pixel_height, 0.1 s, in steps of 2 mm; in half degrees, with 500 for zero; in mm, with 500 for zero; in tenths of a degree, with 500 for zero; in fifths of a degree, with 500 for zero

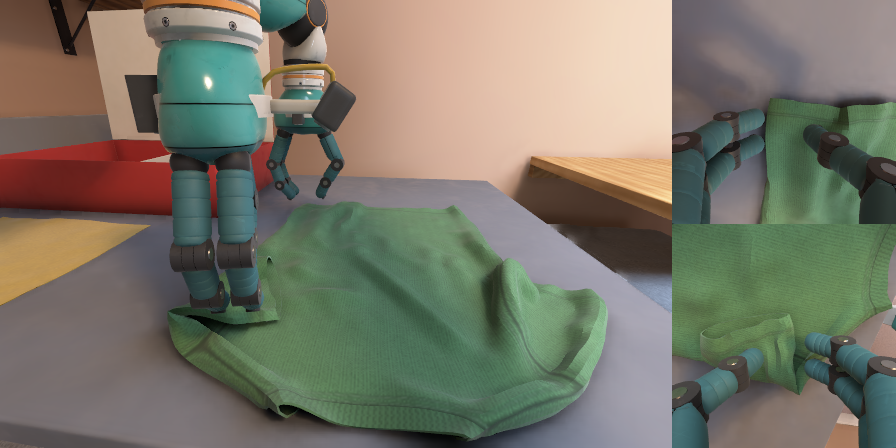R -72 117 192, 0 100 -1, 12 -1 -99, 32, tips 0 -25 146, 12 24 147, -12 24 146. L -48 126 467, -1 100 0, 99 1 -14, 30, tips 0 24 145, 12 -23 147, -12 -23 146. Base. Head 8 22. Camera 965, 0 37 93, 100 0 0

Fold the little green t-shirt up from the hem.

R239271424500500500501t500500500i500501500m500501500 L305188419500500500499t500501500i500501499m500500500 B500500500
